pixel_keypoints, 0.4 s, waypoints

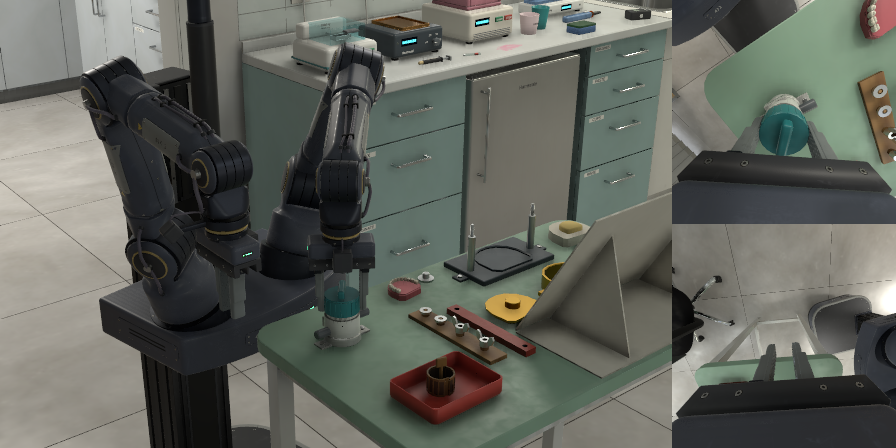R -158 124 1519, 2 92 39, -59 -30 75, 23. L 10 135 1727, 1 92 39, 100 -3 4, 61. Camera 1742, -1 -92 -40

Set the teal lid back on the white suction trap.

R391512500 L504520501519625486492606515
